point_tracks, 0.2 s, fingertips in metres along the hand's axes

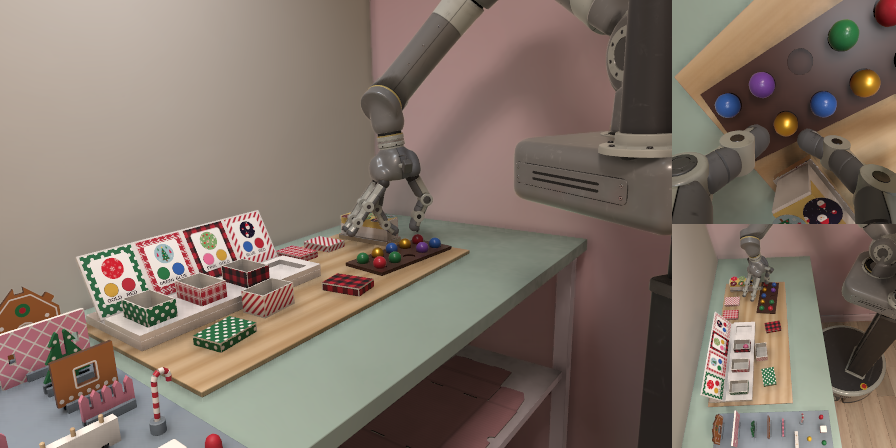R 153 0 1224, 17 97 18, -98 19 -12, 24, tips 0 -25 176, 30 125 157, 0 22 178, -30 125 157. Base. Camera 371, -5 -97 -24
0: (394.4, 171.0, 1.203)
1: (411.5, 221.2, 1.227)
2: (392.8, 224.9, 1.222)
3 thumb: (0.000, -0.025, 0.176)
4 index: (0.030, 0.125, 0.157)
5 middle: (0.000, 0.022, 0.178)
6 ring: (-0.030, 0.125, 0.157)
base: (0.000, 0.000, 0.000)

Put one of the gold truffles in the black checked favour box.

0: (394.6, 176.0, 1.205)
1: (411.7, 226.0, 1.230)
2: (392.9, 229.7, 1.224)
5 middle: (0.000, 0.023, 0.178)
6 ring: (-0.030, 0.124, 0.157)
